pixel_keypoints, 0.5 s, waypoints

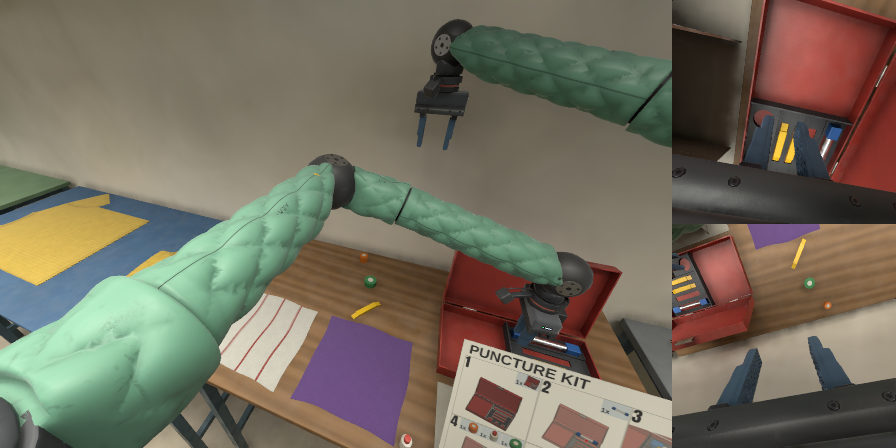R 249 -209 675, 0 83 56, -92 -23 33, 54. L 451 270 637, 1 82 57, 35 -54 77, 24. Base. Camera 759, 0 -83 -56

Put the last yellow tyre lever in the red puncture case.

R573420615579485599555472611 L647562376629611392630635385 B500500500
